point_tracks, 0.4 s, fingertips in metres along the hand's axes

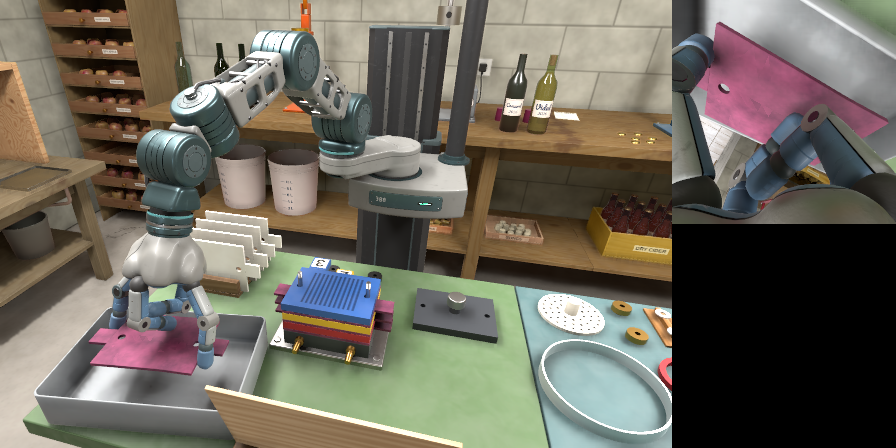R -252 166 591, -15 97 18, 91 20 -36, 146, tips 0 -86 157, -23 0 97, 0 79 158, 14 0 130. Base. Camera 510, 1 -88 -48
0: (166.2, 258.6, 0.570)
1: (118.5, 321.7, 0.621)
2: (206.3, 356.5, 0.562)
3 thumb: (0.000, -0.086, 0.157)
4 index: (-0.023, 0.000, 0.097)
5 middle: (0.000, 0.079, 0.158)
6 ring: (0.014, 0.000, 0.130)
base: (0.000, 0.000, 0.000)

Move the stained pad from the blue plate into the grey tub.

0: (174.0, 292.6, 0.598)
1: (130.9, 352.3, 0.645)
2: (207.9, 384.9, 0.591)
3 thumb: (0.000, -0.080, 0.159)
4 index: (-0.024, 0.000, 0.098)
5 middle: (0.000, 0.067, 0.159)
6 ring: (0.017, 0.000, 0.128)
